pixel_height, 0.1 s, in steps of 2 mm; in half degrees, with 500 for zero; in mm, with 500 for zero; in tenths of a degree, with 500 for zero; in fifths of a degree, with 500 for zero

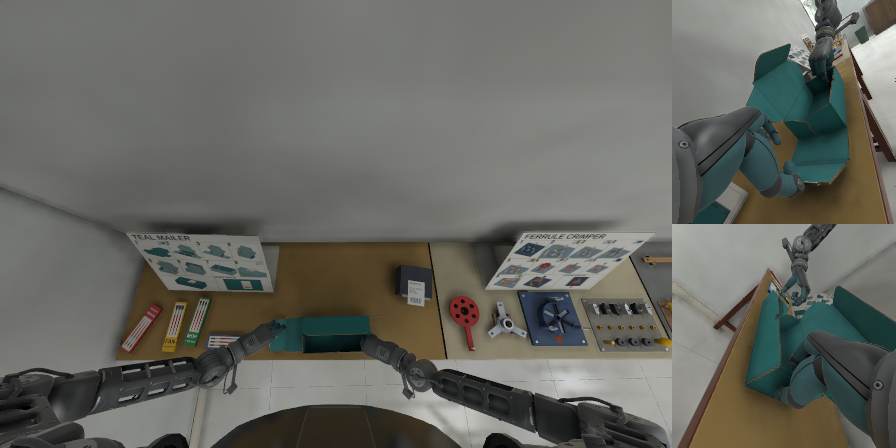R 113 900 -86, -14 93 35, -95 -23 23, 1, tips 12 33 124, 17 51 123, 6 46 60, -10 43 56. L -208 881 -66, 29 93 23, -78 37 -50, 20, tips 24 -24 104, 16 -75 108, 6 -43 75, -10 -40 66. Base. Head 0 69. Camera 1695, 0 93 36, 100 0 0

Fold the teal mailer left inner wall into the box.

R366337390500500499499t505523491i503487493m500499504r500500500 L271330397500498504503t497503502i500500500m500500500r500500500 B500500500
